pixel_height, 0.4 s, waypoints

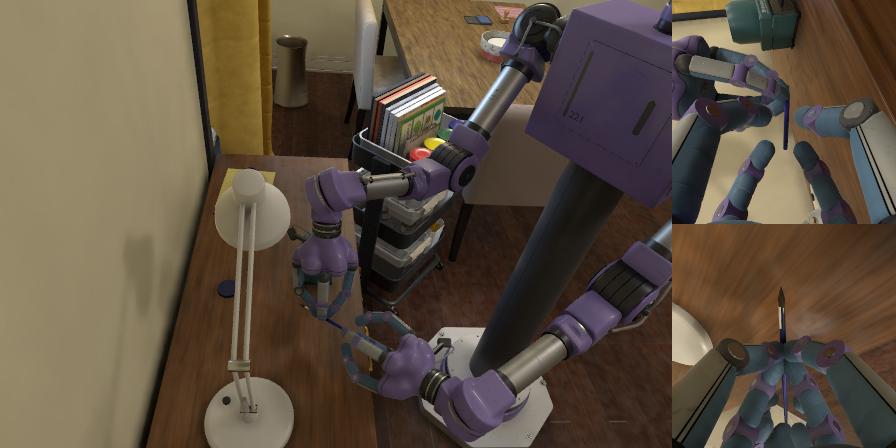R 37 851 645, 1 93 -37, 100 -3 -3, 2, tips 0 -11 179, 11 -1 179, 0 11 179, -11 0 180. L 106 837 570, -69 25 68, 58 75 32, 36, tips 0 28 179, 30 0 179, 0 -28 179, -29 0 179. Camera 926, 5 68 73, 100 -8 0

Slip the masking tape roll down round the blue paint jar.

R321309075500500500498t500504498i493500497m500492496r508500496 L354335090500500500484t500492500i492500500m500510499r508500500
